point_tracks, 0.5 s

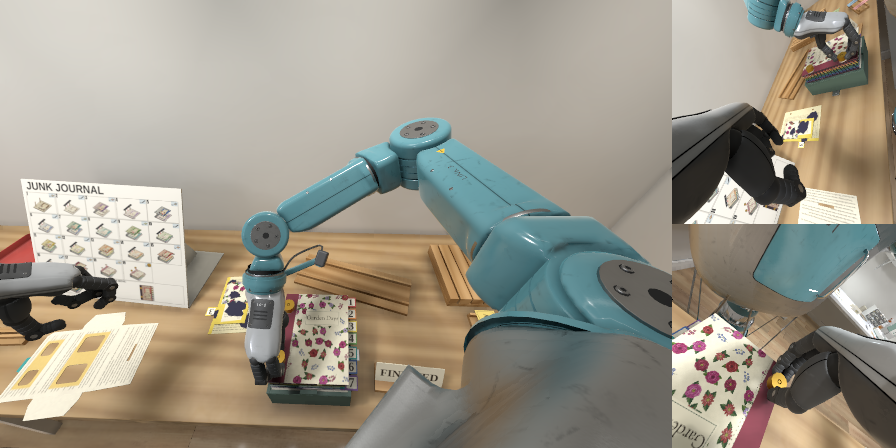R -101 230 414, 0 76 65, -9 65 -76, 16, tips 14 30 124, 24 61 125, 7 62 124. L -398 148 378, 0 77 64, -73 44 -53, 20, tips 17 -22 106, 17 -71 108, 6 -43 74. Base. Head -43 40. Camera 558, 0 -76 -64
0: (263.0, 321.7, 0.336)
1: (279.5, 344.9, 0.427)
2: (273.8, 366.9, 0.400)
3: (0.014, 0.030, 0.124)
4: (0.024, 0.061, 0.125)
5: (0.007, 0.062, 0.124)
10: (19.0, 267.4, 0.300)
11: (67.0, 324.8, 0.367)
12: (99.4, 308.3, 0.388)
13: (0.017, -0.022, 0.106)
14: (0.017, -0.071, 0.108)
15: (0.006, -0.043, 0.074)
base: (0.000, 0.000, 0.000)
head: (-0.750, 0.701)

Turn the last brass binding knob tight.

0: (262.8, 321.6, 0.335)
1: (278.9, 349.7, 0.420)
2: (274.2, 362.2, 0.405)
3: (0.023, 0.059, 0.113)
4: (0.022, 0.049, 0.120)
5: (0.006, 0.049, 0.119)
10: (18.5, 267.6, 0.300)
11: (66.6, 325.0, 0.366)
12: (99.2, 308.4, 0.388)
13: (0.017, -0.022, 0.107)
15: (0.006, -0.044, 0.074)
head: (-0.749, 0.701)
